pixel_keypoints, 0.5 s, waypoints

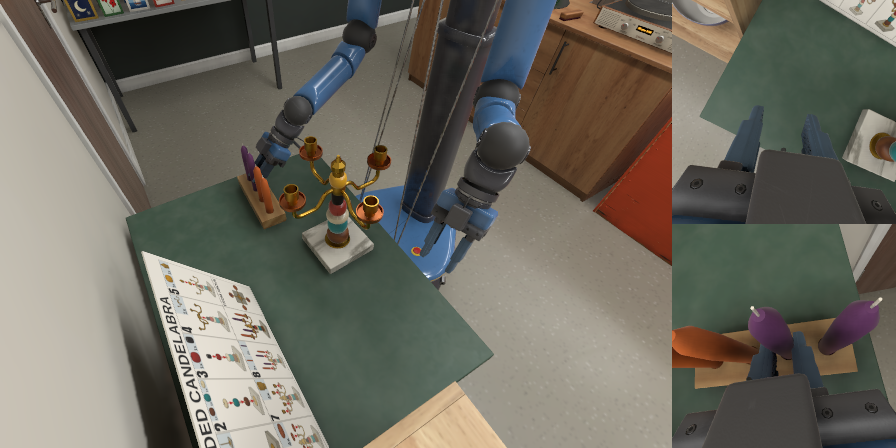R -230 -136 1023, -58 74 35, -52 -66 55, 20. L 193 63 664, -33 84 43, -75 -51 41, 43. Base. Camera 1519, 0 -64 -77

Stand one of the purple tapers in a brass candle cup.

R444321407428388412421380407 L633466500 B500500500
